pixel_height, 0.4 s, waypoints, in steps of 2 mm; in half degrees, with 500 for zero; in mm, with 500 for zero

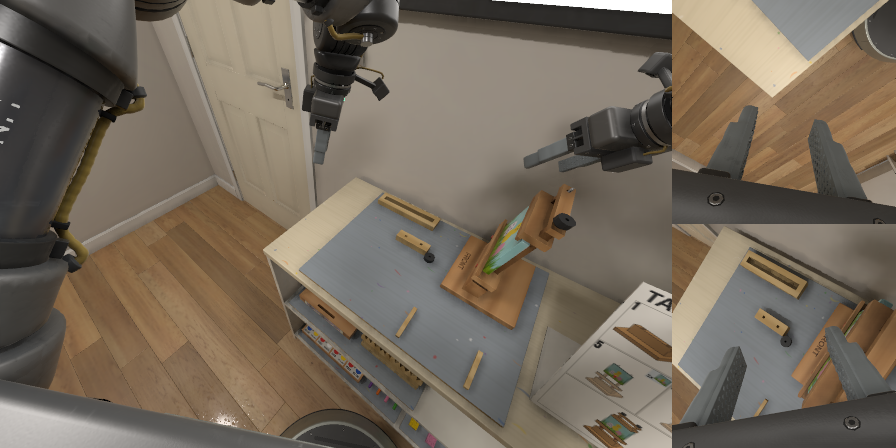R 370 248 378, -21 80 56, 98 18 11, 65. L -30 275 462, -19 98 -1, -11 -3 -99, 43. Camera 1381, 0 73 68, 100 0 0

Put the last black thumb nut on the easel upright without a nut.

R500193524475472471482 L320150553
